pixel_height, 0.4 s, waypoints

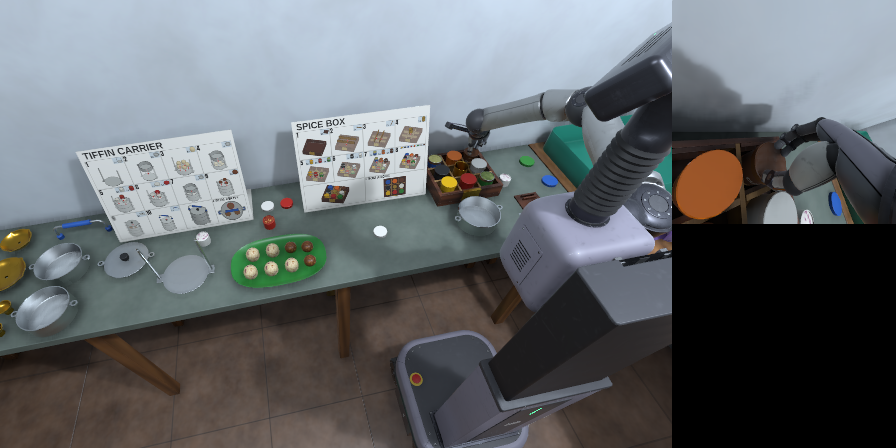R 458 832 992, 0 100 0, 62 0 78, 28, tips 12 18 105, 20 59 105, 6 59 105, -8 33 55. Base. Camera 916, -2 78 62, 100 2 0

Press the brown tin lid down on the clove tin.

R471151073499500500499t500500500i500500500m500500500r500501499 B500500500
